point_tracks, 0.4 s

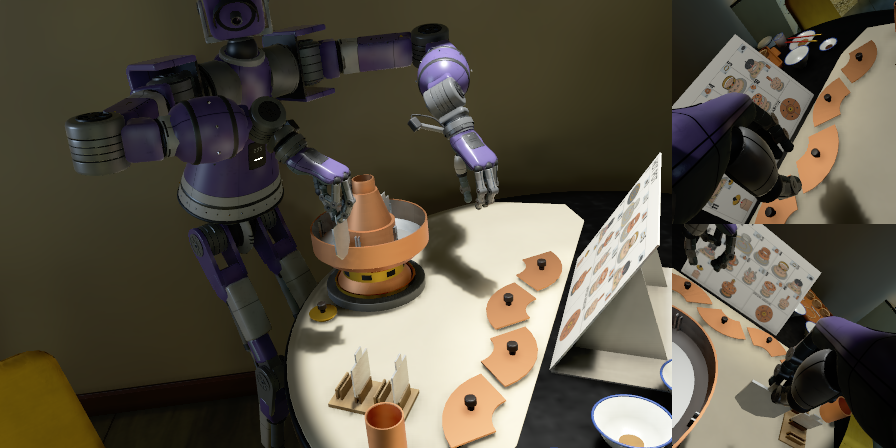R 4 -19 1150, 19 91 37, 88 1 -48, 0, tips 15 40 125, 24 52 126, 6 54 125, -10 42 56. L 288 -51 1257, 14 91 40, -45 -30 84, 29, tips 15 -25 124, 24 -69 125, 6 -69 125, -10 -40 66. Base. Camera 712, -14 -91 -40
0: (324.6, 152.6, 1.106)
1: (332.6, 212.8, 1.155)
2: (341.9, 212.8, 1.145)
3: (0.015, 0.040, 0.125)
4: (0.024, 0.052, 0.126)
5: (0.006, 0.054, 0.125)
6: (-0.010, 0.042, 0.056)
10: (471.1, 142.7, 1.210)
11: (466.4, 195.2, 1.278)
12: (481.4, 201.4, 1.237)
13: (0.015, -0.025, 0.124)
14: (0.024, -0.069, 0.125)
15: (0.006, -0.069, 0.125)
16: (-0.010, -0.040, 0.066)
base: (0.000, 0.000, 0.000)

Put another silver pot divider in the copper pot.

0: (329.5, 133.8, 1.175)
1: (336.4, 191.4, 1.224)
2: (345.2, 191.3, 1.214)
3: (0.017, 0.052, 0.120)
4: (0.022, 0.045, 0.123)
5: (0.006, 0.048, 0.123)
6: (-0.010, 0.041, 0.057)
10: (471.2, 143.0, 1.211)
11: (466.4, 195.5, 1.279)
12: (481.5, 201.7, 1.237)
13: (0.015, -0.025, 0.125)
14: (0.023, -0.069, 0.125)
16: (-0.010, -0.040, 0.067)
